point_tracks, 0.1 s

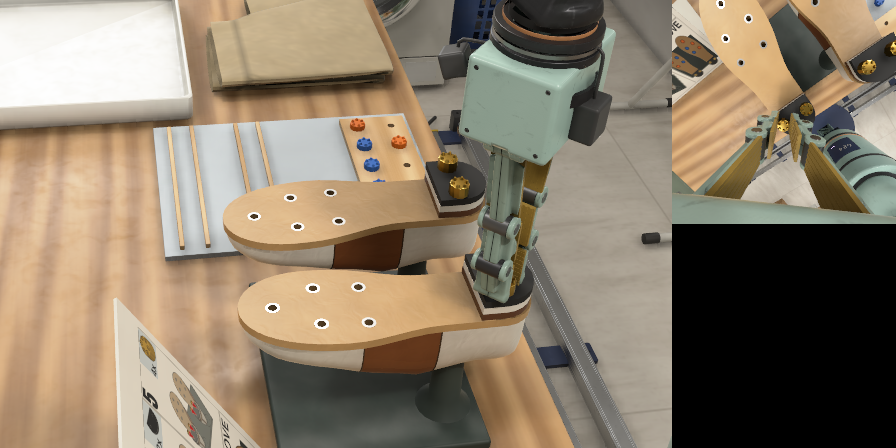R 157 41 1029, -5 79 61, 55 -49 68, 20. Base. Camera 1737, 5 -78 -62
0: (520.9, 161.9, 0.955)
1: (491.4, 277.3, 1.016)
2: (510.0, 255.6, 1.042)
base: (0.000, 0.000, 0.000)

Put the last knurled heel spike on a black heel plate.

0: (523.0, 161.3, 0.956)
1: (490.8, 270.8, 1.023)
2: (514.2, 260.1, 1.037)
